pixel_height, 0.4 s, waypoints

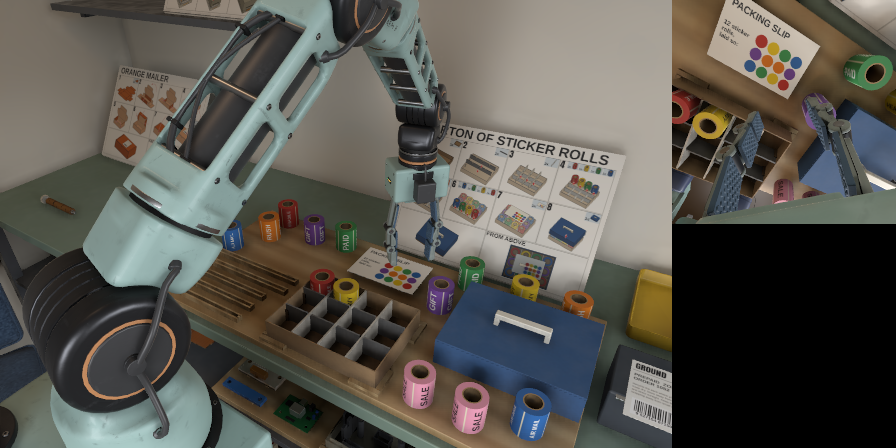R 127 533 755, 0 100 0, 98 0 21, 60. Base. Camera 664, -1 53 85, 100 3 0

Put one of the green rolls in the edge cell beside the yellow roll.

R456244125500500500503 B500500500
